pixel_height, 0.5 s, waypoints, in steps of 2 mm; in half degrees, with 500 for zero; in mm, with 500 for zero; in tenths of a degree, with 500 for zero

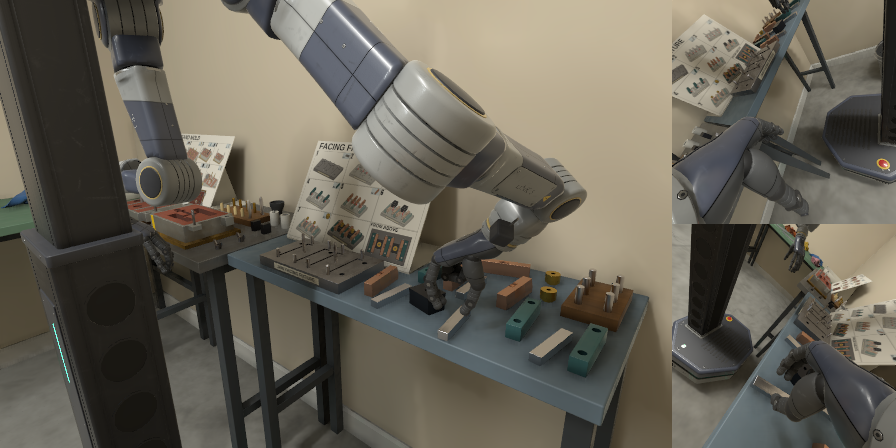R 179 333 601, -3 100 3, -78 -4 62, 27, tips 15 26 124, 23 68 125, 6 68 125, -10 40 66, -22 39 60. L -479 366 886, 0 100 0, -100 0 -1, 96, tips 15 12 123, 21 -106 124, 4 -106 125, -13 -107 122, -28 -104 102. Base. Camera 1203, -1 30 96, 100 4 0

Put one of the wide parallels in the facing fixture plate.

R450320419500500500501t500500500i500500500m500500500r500500500l500500500 L140268419
